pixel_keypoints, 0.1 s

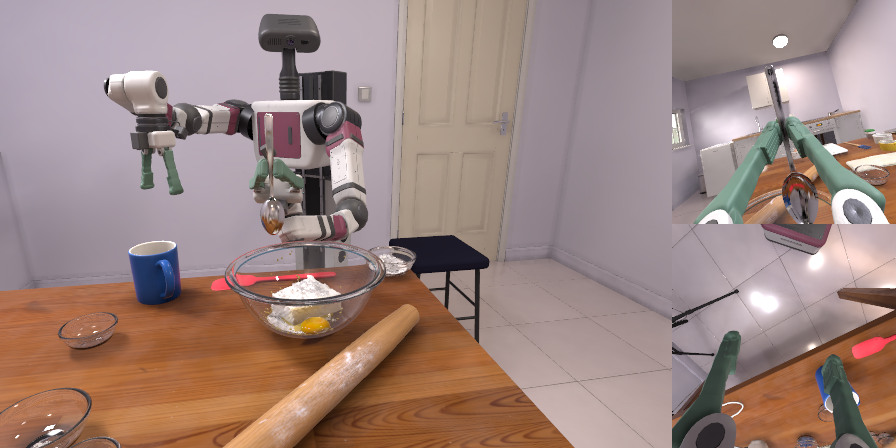R -393 -85 871, 0 96 28, 82 16 -55, 100. L -101 -85 607, 4 -20 -98, -100 1 -4, 7. Camera 328, 0 -96 -28

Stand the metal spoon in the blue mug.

R318361500 L427441503402418502414418499
